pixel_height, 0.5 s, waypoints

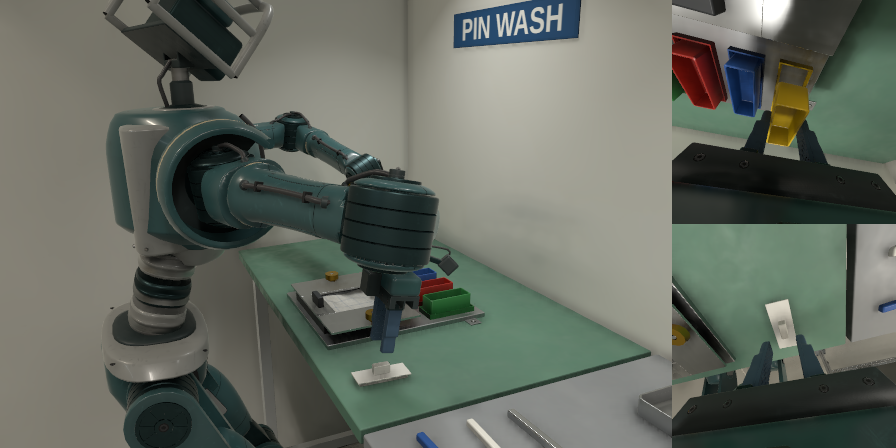R 58 414 801, -16 99 -4, 28 1 -96, 34. L 132 404 1205, 40 91 15, -35 0 94, 35. Base. Camera 484, -1 27 96, 100 4 0

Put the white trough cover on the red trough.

R383362027500500500500 L400264043500500500465 B500500500
